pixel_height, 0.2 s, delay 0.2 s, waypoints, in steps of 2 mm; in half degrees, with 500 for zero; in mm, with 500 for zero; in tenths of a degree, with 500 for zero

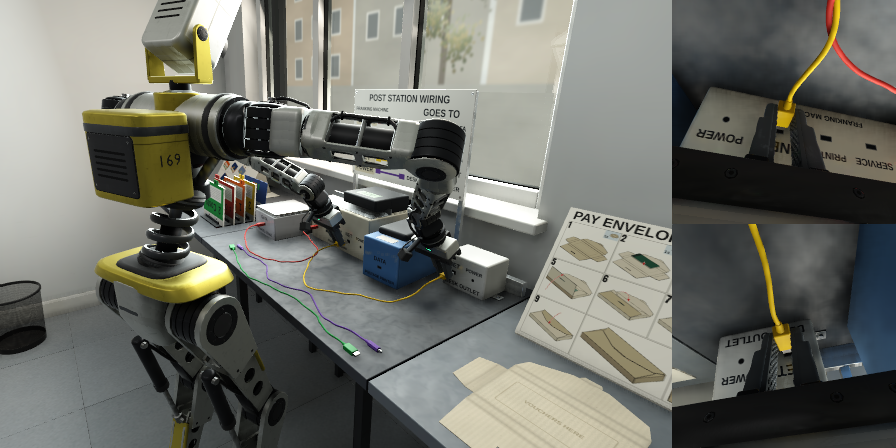R 292 432 944, 40 86 30, -60 0 80, 15. L 17 433 1165, 39 87 29, -59 0 81, 15. Base. Camera 1248, 1 31 95, 100 -2 0

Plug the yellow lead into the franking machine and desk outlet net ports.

R448269408499501500485 L342239408500500500485 B500500500
